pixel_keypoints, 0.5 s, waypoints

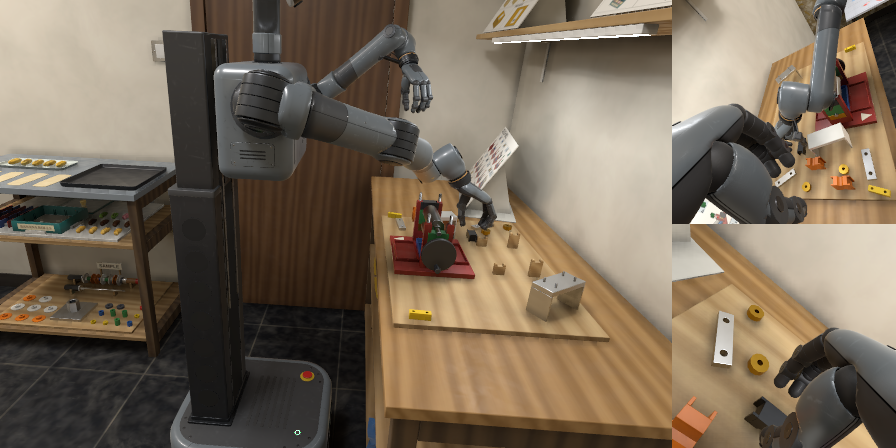R 413 -6 1330, -4 93 37, 100 5 -2, 40, tips 17 19 124, 26 75 125, 6 76 125, -15 76 121. L 244 -379 1425, -4 93 37, -45 -35 82, 31, tips 17 -23 124, 26 -70 124, 6 -71 125, -15 -70 121. Base. Camera 1283, 4 -93 -37

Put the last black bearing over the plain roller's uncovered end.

R640452507627507507639508507t500509500i498487500m500489500r500490500 L577266500t500501500i500500500m500501500r500500500 B500500500
